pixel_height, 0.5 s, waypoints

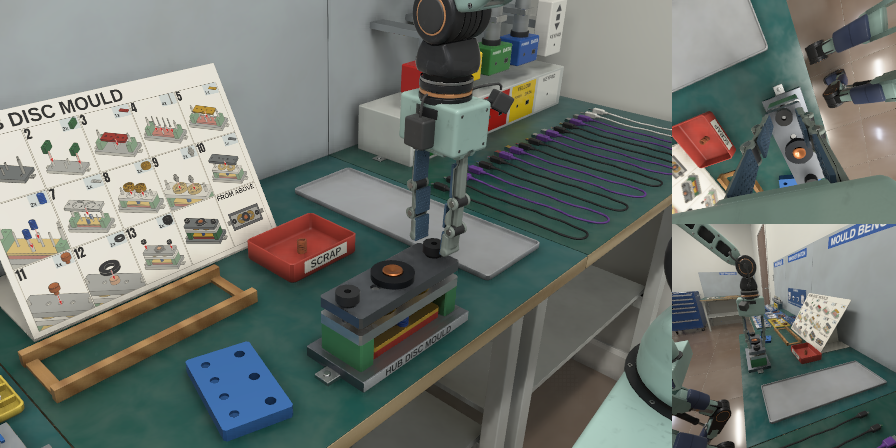R 130 431 802, 0 100 0, 62 0 -78, 42. Base. Camera 561, 0 46 89, 100 0 0

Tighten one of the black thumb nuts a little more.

R439163224500499499559 B500500500
